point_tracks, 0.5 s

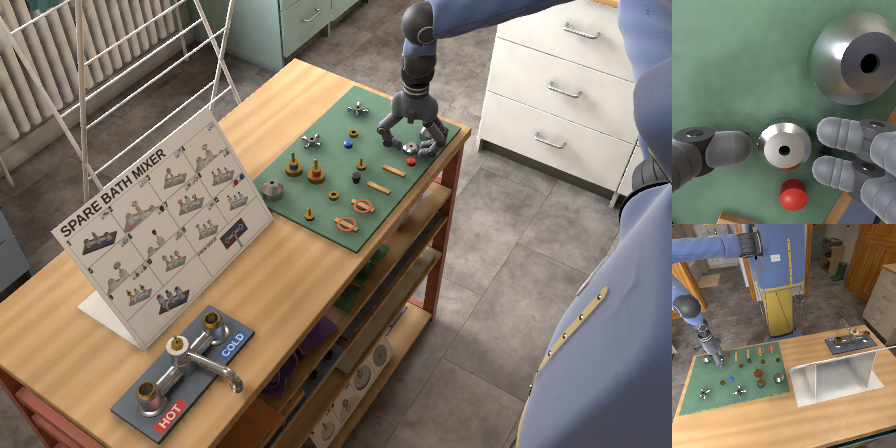R 186 -185 1753, 1 68 74, 97 19 -18, 43, tips 0 -34 158, 15 32 160, -15 32 160. Base. Camera 1192, -1 -67 -74
0: (413.1, 110.4, 1.664)
1: (397.2, 146.5, 1.758)
2: (422.3, 150.7, 1.747)
3: (0.000, -0.034, 0.158)
4: (0.015, 0.032, 0.160)
5: (-0.015, 0.032, 0.160)
base: (0.000, 0.000, 0.000)

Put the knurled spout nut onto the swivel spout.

0: (413.1, 110.4, 1.664)
1: (400.1, 147.0, 1.757)
2: (419.4, 150.3, 1.748)
3: (0.000, -0.029, 0.158)
4: (0.015, 0.022, 0.160)
5: (-0.015, 0.023, 0.160)
